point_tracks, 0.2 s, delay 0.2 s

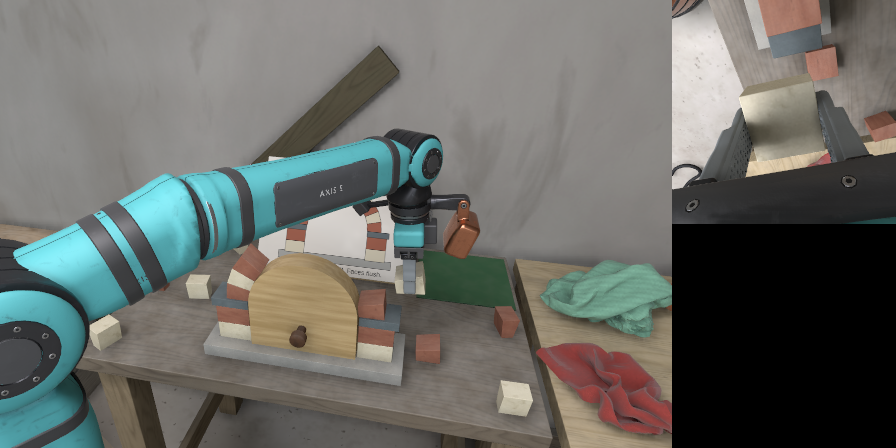R 133 95 805, 8 89 45, 18 -46 87, 50. Base. Camera 696, 2 -88 -48
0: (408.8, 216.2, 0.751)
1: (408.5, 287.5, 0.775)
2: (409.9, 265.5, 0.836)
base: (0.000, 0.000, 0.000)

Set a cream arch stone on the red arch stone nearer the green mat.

0: (357.6, 223.0, 0.797)
1: (367.8, 288.2, 0.822)
2: (371.3, 269.7, 0.875)
